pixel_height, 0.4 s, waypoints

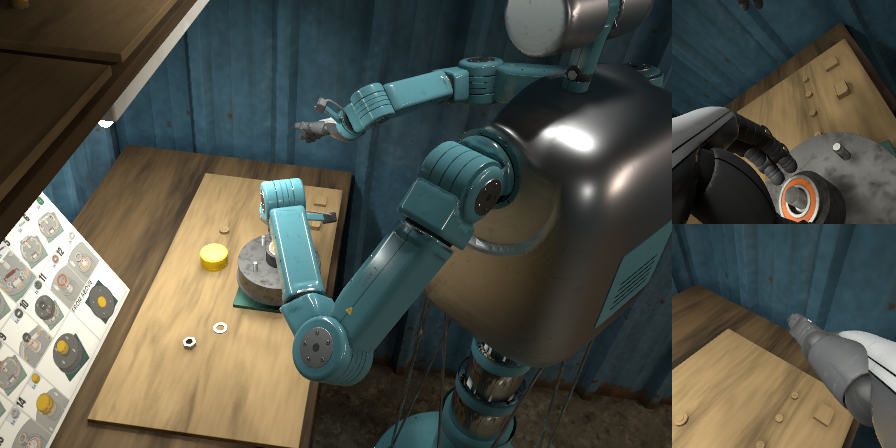R -12 748 1123, -51 83 -22, -12 19 97, 28, tips 55 104 74, 26 140 101, 4 154 102. L -52 831 951, 0 100 2, 24 2 -97, 45, tips 15 -16 125, 24 -76 125, 6 -76 125. Base. Camera 962, 5 63 77, 100 -7 0

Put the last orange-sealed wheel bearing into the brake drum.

R304161214500500500501t500500500i500503496m500500500 L278238141t500499500m500499500 B500500500
